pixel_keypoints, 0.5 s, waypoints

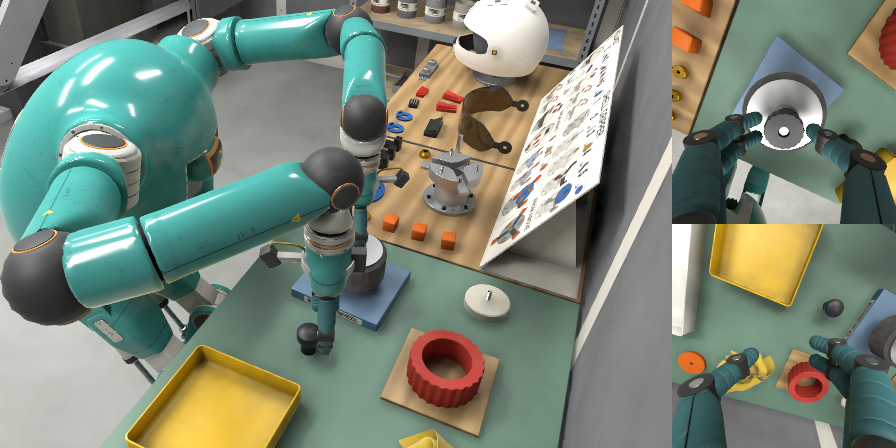R -14 133 777, -4 77 63, -1 -64 77, 55, tips 0 -37 145, 12 36 146, -12 36 146. L 36 17 1035, -3 77 64, 7 64 -76, 48, tips 0 33 145, 12 -32 147, -12 -32 146. Base. Camera 800, 4 -78 -63

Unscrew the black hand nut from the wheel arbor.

R491548500488680498489613502t500500500i500500500m500500500 L522431500502522511535503490t500500500i500500500m500500500 B500500500
